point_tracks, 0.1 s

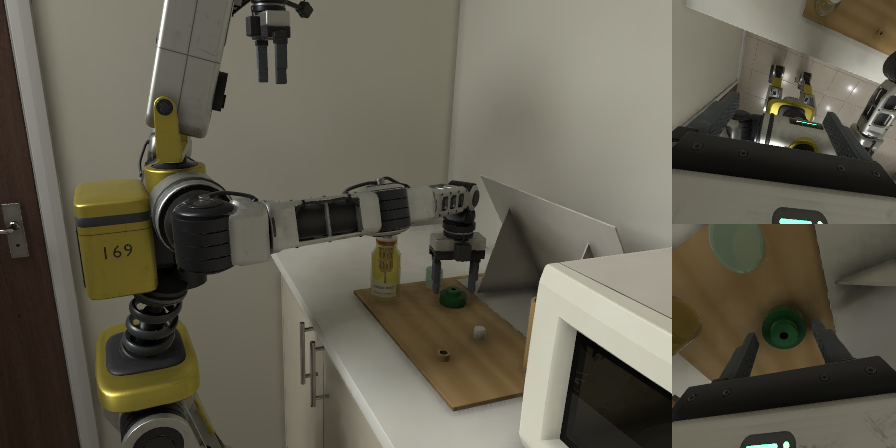R 263 140 1144, -1 96 29, 99 -2 10, 70. L -130 -297 1038, 0 96 29, 41 27 -87, 110. Base. Camera 1428, 1 -96 -30
0: (457.0, 234.7, 1.109)
1: (433.1, 286.5, 1.139)
2: (472.4, 285.1, 1.148)
10: (268.6, 12.4, 1.003)
11: (280.9, 76.8, 0.982)
12: (261.5, 75.6, 1.095)
base: (0.000, 0.000, 0.000)

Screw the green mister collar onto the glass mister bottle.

0: (456.4, 241.8, 1.114)
1: (432.7, 293.2, 1.144)
2: (471.9, 291.7, 1.154)
10: (268.5, 12.3, 1.003)
11: (280.9, 76.8, 0.982)
12: (261.4, 75.6, 1.095)
